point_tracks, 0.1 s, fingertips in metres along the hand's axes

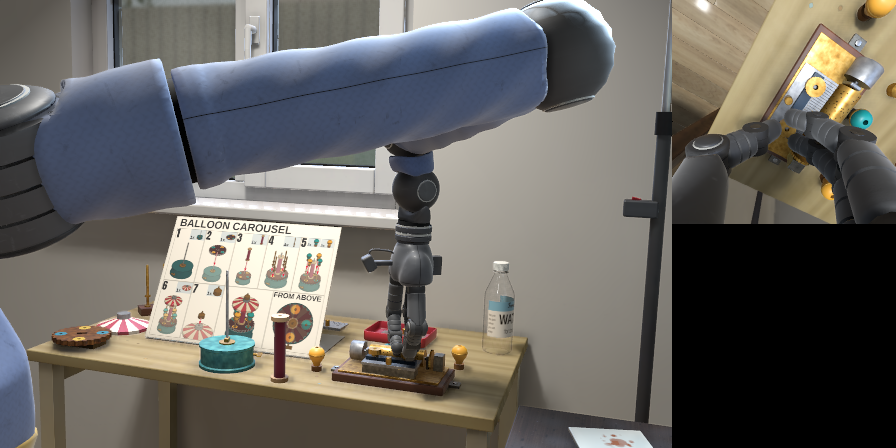R 120 203 1288, -4 99 14, -15 -15 98, 4, tips 0 -14 176, 15 9 176, -15 16 177. Camera 446, 2 -99 -14
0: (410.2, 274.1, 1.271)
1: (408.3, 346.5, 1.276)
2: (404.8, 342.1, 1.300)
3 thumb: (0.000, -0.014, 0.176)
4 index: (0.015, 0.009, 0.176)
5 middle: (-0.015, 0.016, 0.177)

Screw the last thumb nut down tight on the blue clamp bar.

0: (410.8, 276.3, 1.272)
1: (407.8, 348.2, 1.279)
2: (406.4, 344.6, 1.299)
3 thumb: (0.000, -0.012, 0.175)
4 index: (0.015, 0.011, 0.177)
5 middle: (-0.015, 0.012, 0.176)
